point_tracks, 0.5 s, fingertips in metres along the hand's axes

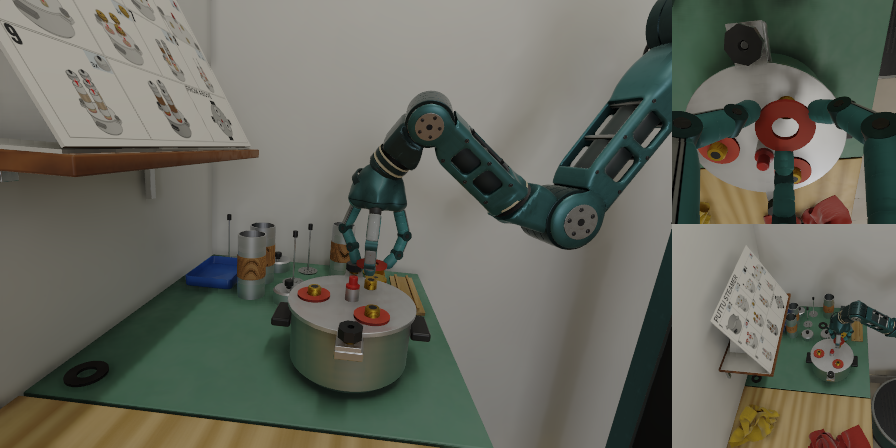R 60 62 579, -8 97 23, 77 20 -61, 45, tips 0 -31 152, 27 16 152, -26 15 152. Base. Camera 341, 7 -97 -22
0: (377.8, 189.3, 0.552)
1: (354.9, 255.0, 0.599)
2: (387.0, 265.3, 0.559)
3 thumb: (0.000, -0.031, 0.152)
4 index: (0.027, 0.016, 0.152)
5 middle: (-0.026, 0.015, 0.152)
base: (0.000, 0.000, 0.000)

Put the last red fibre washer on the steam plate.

0: (376.4, 209.6, 0.560)
1: (357.3, 274.1, 0.602)
2: (381.8, 283.0, 0.571)
3 thumb: (0.000, -0.027, 0.151)
4 index: (0.020, 0.012, 0.150)
5 middle: (-0.020, 0.012, 0.151)
